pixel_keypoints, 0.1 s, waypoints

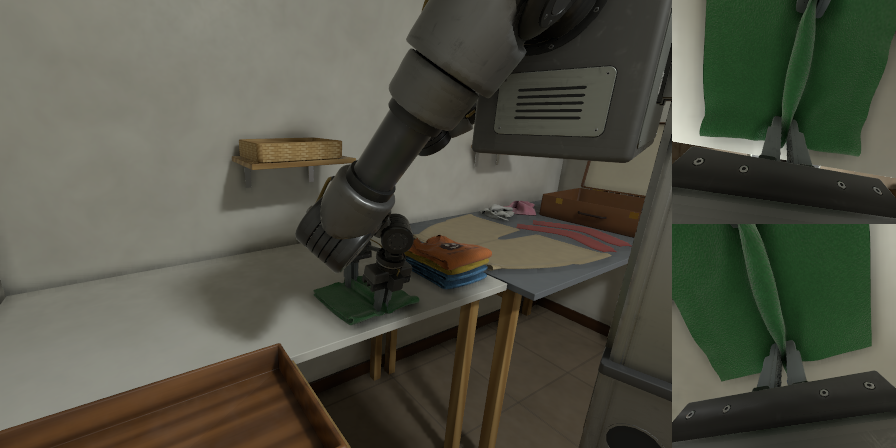R 44 168 1006, 2 97 26, -88 14 -45, 8. L 114 205 884, -10 88 46, 88 -14 46, 9. Base. Camera 1234, 0 -96 -29

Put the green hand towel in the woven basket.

R514528501516586499511588503 L552564500547620498540623502 B500500501
